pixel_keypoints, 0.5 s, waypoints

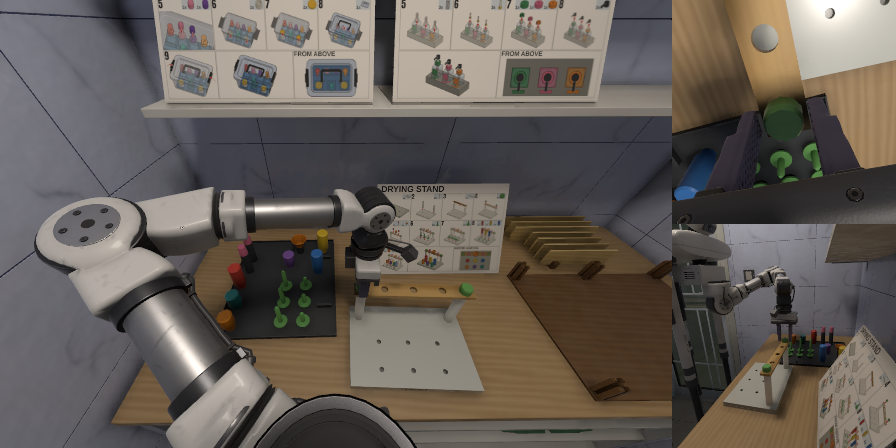R 64 145 552, 0 76 65, -3 65 -76, 37. Base. Camera 639, 0 -76 -65

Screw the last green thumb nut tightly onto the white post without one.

R530537500525578488526599513 B500500500
